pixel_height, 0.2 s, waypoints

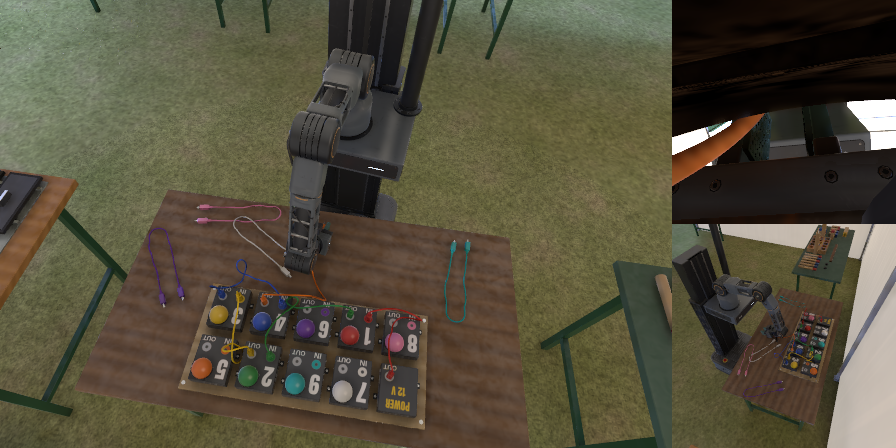R -10 1030 637, 27 50 83, -95 0 31, 27. Base. Camera 1058, 3 84 53, 100 -3 0

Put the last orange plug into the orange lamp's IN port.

R320227025500500500500 B500500500
